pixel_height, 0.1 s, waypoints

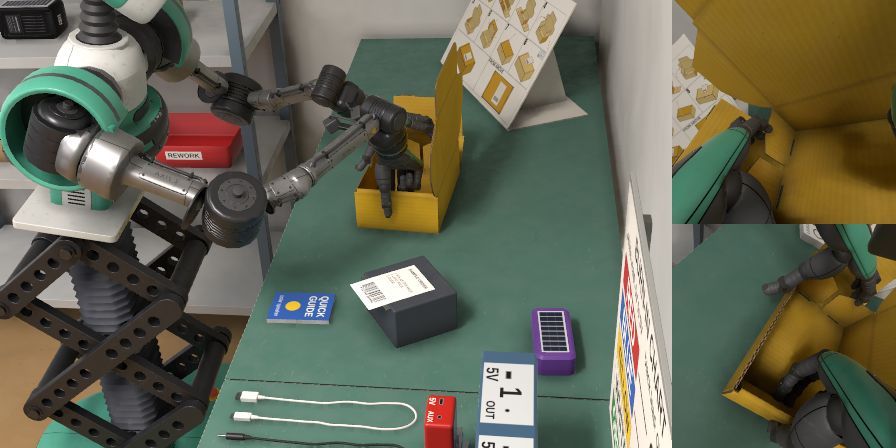R 26 941 1562, -8 96 -26, 32 27 91, 18, tips 15 29 123, 23 61 123, 6 63 124, -10 42 59, -21 41 53. L 52 930 1733, 12 99 3, -94 13 -32, 96, tips 15 36 106, 21 -130 107, 4 -130 108, -13 -131 104, -30 -124 84. Base. Camera 982, -4 53 85, 100 8 0

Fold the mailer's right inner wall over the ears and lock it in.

R391211031500501501486t503527490i500497499m500492497r500500499l500500500 L399164038499500507500t501499500i499517509m501501501r500500500l500500499 B500500501
